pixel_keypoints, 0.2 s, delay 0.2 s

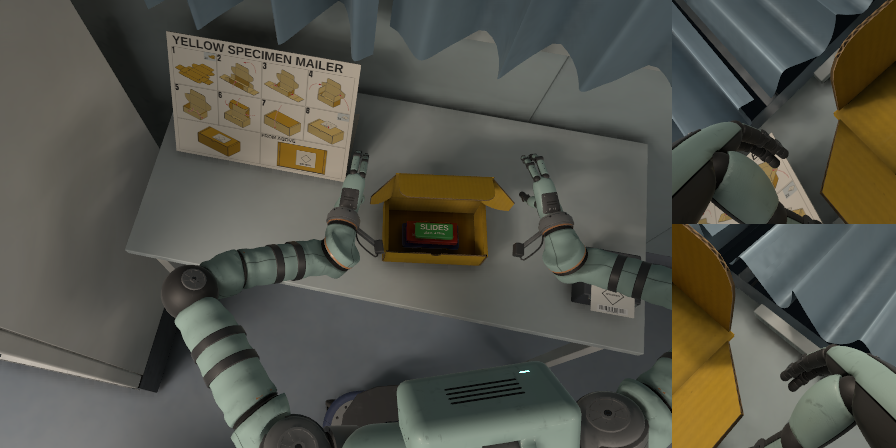R 393 -97 1202, -16 -45 88, -5 -89 -46, 68, tips 12 -1 105, 18 81 105, 3 79 106. L 53 -103 1202, 19 -44 88, -8 89 45, 64, tips 13 -1 104, 18 -78 105, 3 -78 105. Base. Camera 2070, 0 -35 -94

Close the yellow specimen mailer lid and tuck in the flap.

R712462501681457502686395500t500498500i500502500m500503500 L518455502525452503529390500t500505500i500496500m500495500 B500500500
